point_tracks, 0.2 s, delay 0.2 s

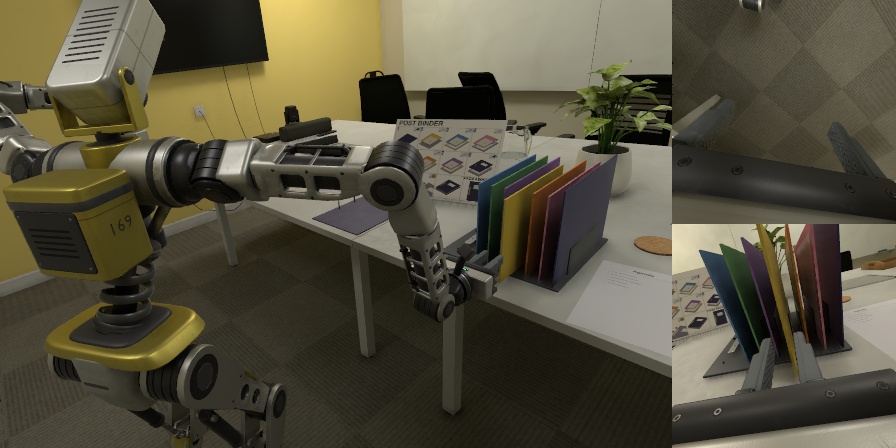R 340 76 868, 74 -34 57, 66 24 -71, 24. L -584 -151 1167, 11 91 40, -95 -3 32, 110. Base. Camera 548, -10 -91 -40
0: (459.1, 281.1, 0.799)
1: (480.7, 254.8, 0.883)
2: (499.5, 260.9, 0.852)
10: (124.6, 131.1, 1.119)
11: (120.7, 172.0, 1.189)
12: (155.2, 171.6, 1.146)
base: (0.000, 0.000, 0.000)

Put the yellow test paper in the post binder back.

0: (467.2, 275.1, 0.815)
1: (487.7, 249.9, 0.899)
2: (506.4, 255.7, 0.868)
10: (124.7, 131.1, 1.119)
11: (120.8, 172.0, 1.189)
12: (155.2, 171.7, 1.146)
